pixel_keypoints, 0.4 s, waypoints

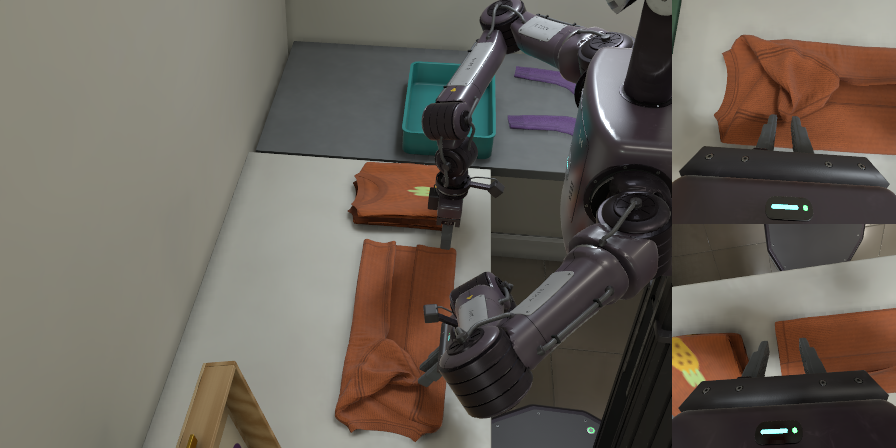R 232 24 1760, 0 75 66, -17 65 -74, 43. L 163 269 1508, -48 60 64, 16 -66 74, 20. Base. Camera 1245, -1 -75 -66

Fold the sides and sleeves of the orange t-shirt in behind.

R614449500 L576637490569691493566717493 B500500500
